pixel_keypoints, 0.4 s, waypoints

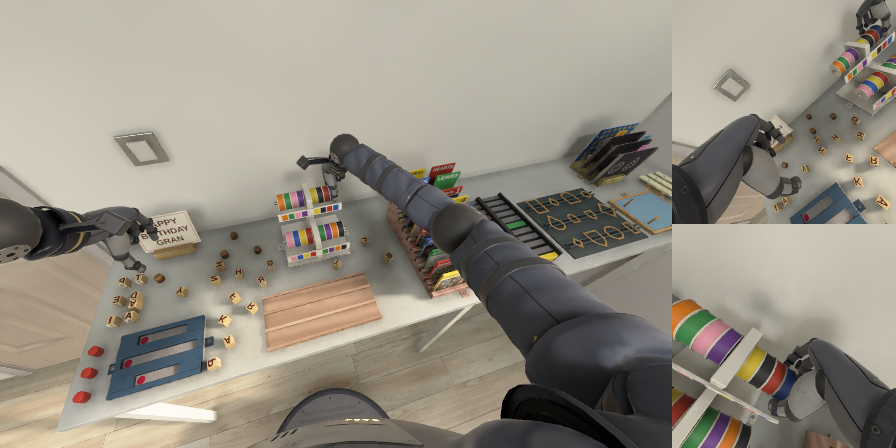R -17 -104 795, 3 72 70, -28 -67 69, 34, tips 14 13 124, 15 80 126, 6 45 63, -10 43 56, -22 41 51. L -368 51 480, 0 64 77, 13 76 -64, 38, tips 15 -10 124, 15 -83 125, 6 -43 74, -10 -41 66, -22 -40 59. Base. Camera 1507, 0 -64 -77

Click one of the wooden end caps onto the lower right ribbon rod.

R492400500496459495492442504t501497500i500503500m500500506r500498508l501498506 L266474500305559496316518503t500500500i500500500m500500500r500500499l500500500
